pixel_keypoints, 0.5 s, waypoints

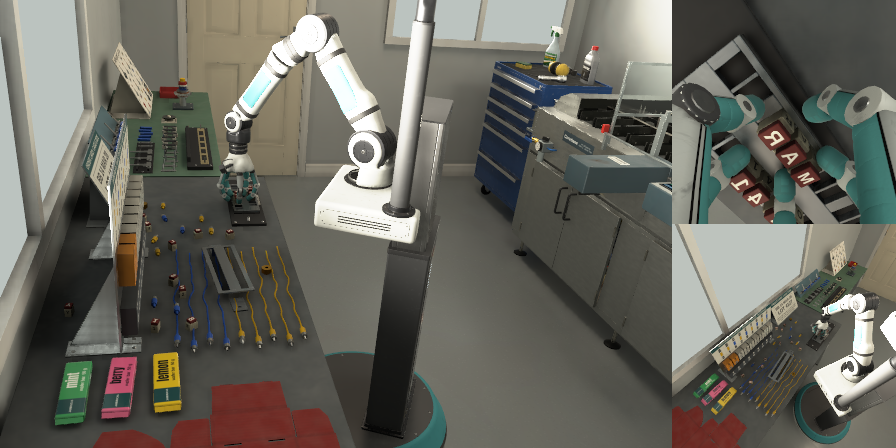R -325 -93 2122, -6 93 36, -25 -37 90, 55, tips 0 -36 147, 34 -11 146, 20 29 146, -20 29 147, -34 -11 146. Base. Camera 883, 8 -90 -42

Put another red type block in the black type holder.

R402402498403460496400448500t500497500i504499500m504503500r497503500l496499500 B500500500
